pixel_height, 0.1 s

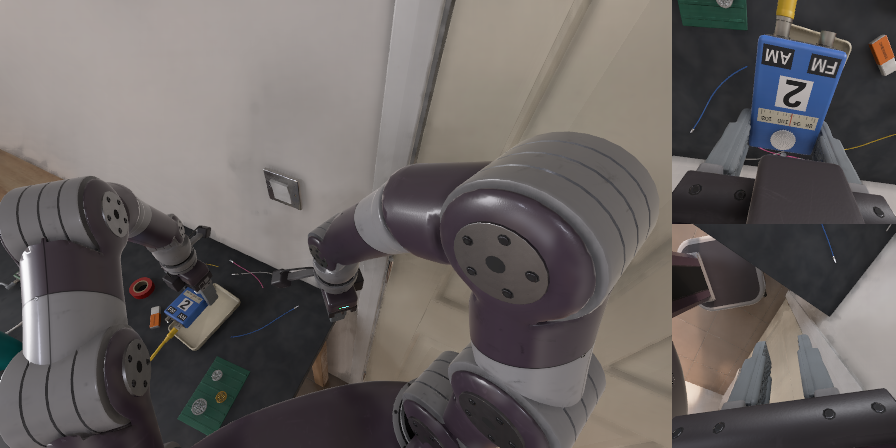R -3 565 281, -2 100 7, -28 -7 96, 30. L -332 690 380, 1 100 -2, -88 2 48, 64. Base. Camera 832, 0 75 66, 100 0 0

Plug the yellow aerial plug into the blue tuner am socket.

R333305267 L205286117501496501490 B500500500
